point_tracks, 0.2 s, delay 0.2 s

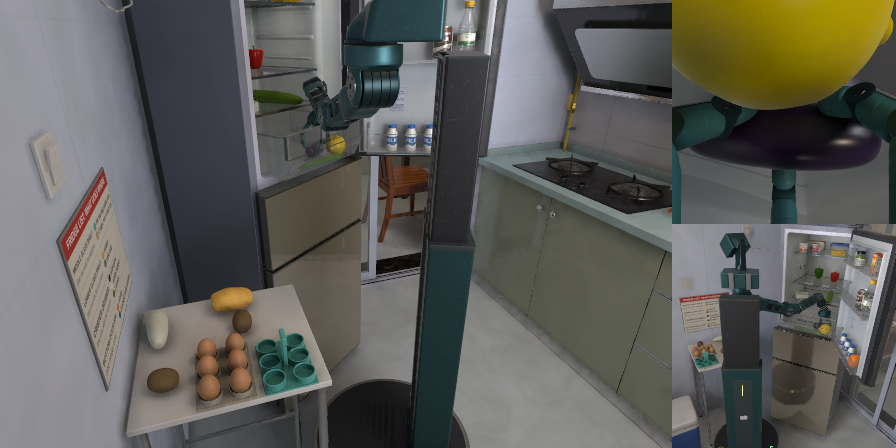R -80 -301 1677, -18 88 44, -60 26 -75, 51, tips 0 -28 151, 29 17 152, -33 19 152. Base. Camera 1529, -2 -91 -42
0: (319.8, 116.3, 1.623)
1: (320.4, 145.4, 1.703)
2: (308.9, 147.6, 1.650)
3: (0.000, -0.028, 0.151)
4: (0.029, 0.017, 0.152)
5: (-0.033, 0.019, 0.152)
base: (0.000, 0.000, 0.000)

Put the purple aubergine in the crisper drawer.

0: (319.8, 116.3, 1.624)
1: (320.9, 145.3, 1.706)
2: (308.4, 147.7, 1.648)
3: (0.000, -0.033, 0.152)
4: (0.032, 0.019, 0.152)
5: (-0.036, 0.021, 0.153)
